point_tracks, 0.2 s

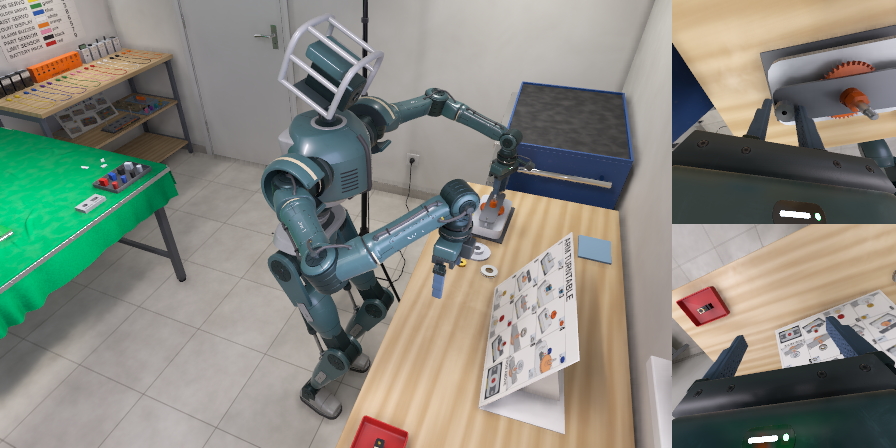R 248 115 1012, 3 79 61, 51 -54 67, 110. L 604 -126 1677, 3 78 62, -78 40 -47, 34. Base. Camera 1037, -3 -79 -61
0: (452.9, 232.7, 0.939)
1: (435.5, 293.0, 0.969)
2: (455.9, 257.1, 1.056)
10: (504.9, 160.9, 1.603)
11: (493.7, 191.7, 1.665)
12: (502.6, 186.4, 1.690)
base: (0.000, 0.000, 0.000)

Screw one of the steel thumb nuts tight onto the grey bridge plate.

0: (452.9, 232.8, 0.939)
1: (435.5, 293.2, 0.969)
2: (455.9, 257.3, 1.056)
10: (504.9, 160.9, 1.602)
11: (493.7, 191.8, 1.664)
12: (502.5, 186.4, 1.689)
